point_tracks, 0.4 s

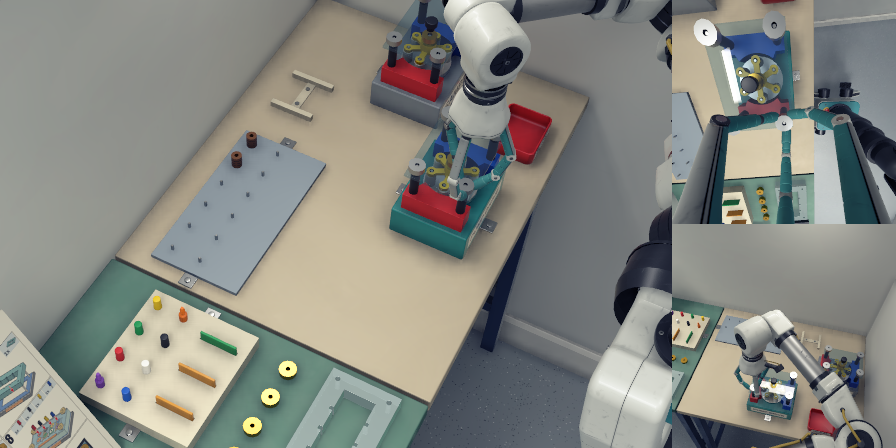R 195 -58 1683, -3 61 80, 46 72 -53, 18, tips 0 -15 197, 15 3 198, -12 11 198. Base. Camera 1439, 4 -60 -80
0: (475.1, 130.8, 1.587)
1: (458.0, 175.6, 1.693)
2: (471.1, 193.2, 1.673)
3: (0.000, -0.015, 0.197)
4: (0.015, 0.003, 0.198)
5: (-0.012, 0.011, 0.198)
base: (0.000, 0.000, 0.000)

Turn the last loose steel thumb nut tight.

0: (475.2, 130.8, 1.586)
1: (456.7, 175.4, 1.692)
2: (472.2, 193.4, 1.671)
3: (0.000, -0.017, 0.198)
4: (0.016, 0.004, 0.198)
5: (-0.013, 0.012, 0.198)
